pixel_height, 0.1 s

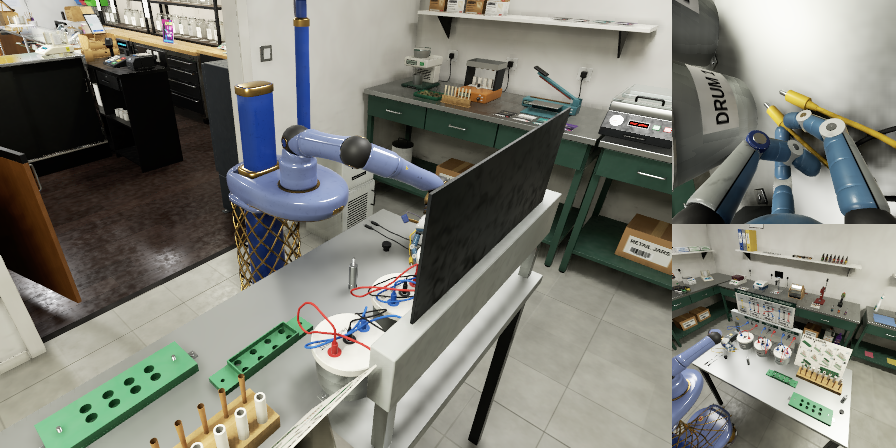R 287 781 1081, -24 73 -64, 27 68 68, 16, tips 0 28 103, 9 3 144, -9 3 144. Base. Camera 794, 1 51 86, 100 -2 0

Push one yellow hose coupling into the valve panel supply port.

R421257022500500500486t500500499i491502496m509502497 B500500500
